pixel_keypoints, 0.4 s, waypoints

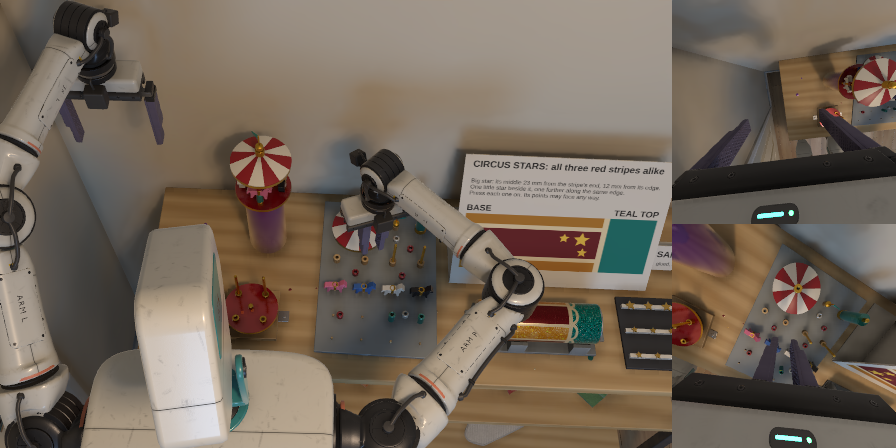R 72 41 1554, -3 51 86, 95 -25 19, 22. L -377 -156 1343, -3 51 86, 100 3 1, 128. Base. Camera 1483, 3 -51 -86

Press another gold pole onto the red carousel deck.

R565475512549523512569518511 L268296500326367500242363500 B500500500
